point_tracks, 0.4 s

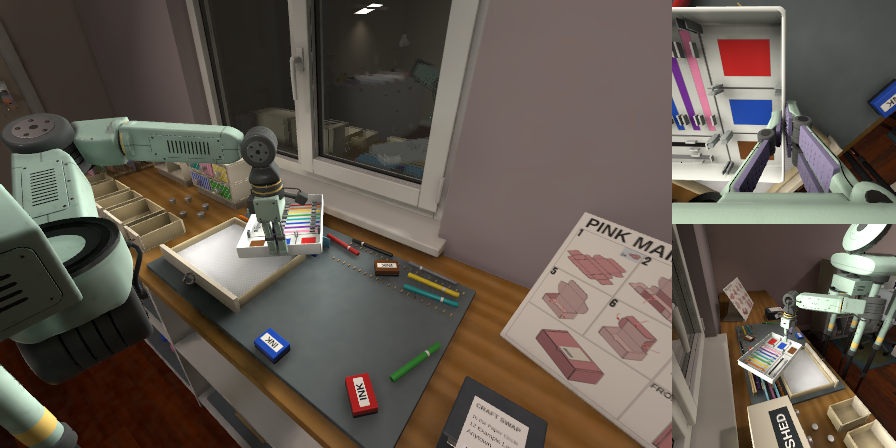R -140 54 743, 5 85 52, 3 52 -85, 3. Base. Camera 563, 0 -84 -54
0: (269.1, 201.2, 0.680)
1: (278.0, 242.4, 0.753)
2: (276.7, 248.0, 0.733)
base: (0.000, 0.000, 0.000)

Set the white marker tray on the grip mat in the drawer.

0: (263.2, 202.2, 0.673)
1: (271.8, 243.1, 0.748)
2: (274.4, 247.4, 0.732)
